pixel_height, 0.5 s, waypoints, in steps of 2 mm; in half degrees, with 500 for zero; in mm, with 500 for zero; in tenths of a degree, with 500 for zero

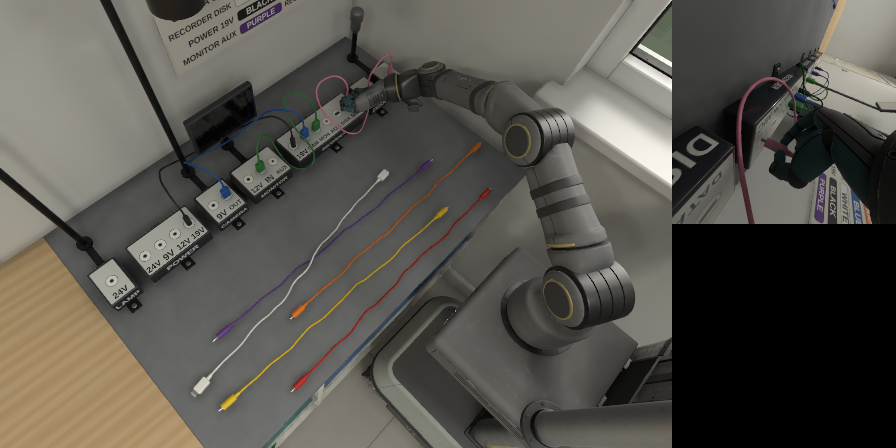R 59 793 736, -62 48 62, -70 2 -71, 2, tips 14 28 90, 15 47 92, 5 38 52. Base. Camera 1655, 4 90 44, 100 -5 0

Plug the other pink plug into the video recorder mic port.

R345100423501500499498t504522485i505479482m500500500
